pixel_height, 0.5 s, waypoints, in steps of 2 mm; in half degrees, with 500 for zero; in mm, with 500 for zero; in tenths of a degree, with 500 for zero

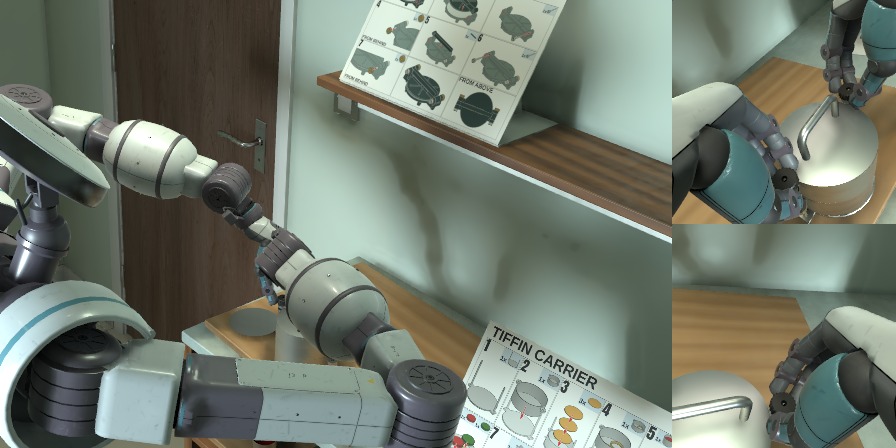R 67 1083 1610, -5 96 26, 99 0 17, 18, tips 22 40 153, 34 78 154, 9 78 154. L -40 1084 1723, 3 97 -25, -99 -1 -14, 17, tips 23 -40 152, 34 -78 154, 8 -76 153. Base. Camera 2075, 3 47 88, 100 -7 0

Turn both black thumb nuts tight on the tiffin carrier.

R333328496498474500504t501498500i500503500m500503500 L281295496499485499504t500502500i499498500m500498500 B500500500
